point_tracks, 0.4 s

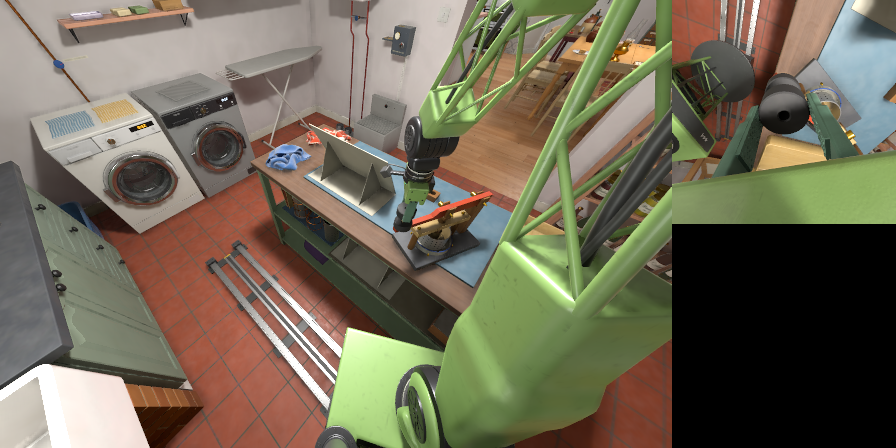R 210 -36 672, 3 63 78, 15 -77 62, 55. Base. Camera 766, 0 -63 -78
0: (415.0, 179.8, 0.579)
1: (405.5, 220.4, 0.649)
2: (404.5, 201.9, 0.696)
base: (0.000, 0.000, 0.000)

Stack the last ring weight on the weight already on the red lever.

0: (413.5, 187.3, 0.596)
1: (404.4, 225.0, 0.669)
2: (403.6, 208.8, 0.709)
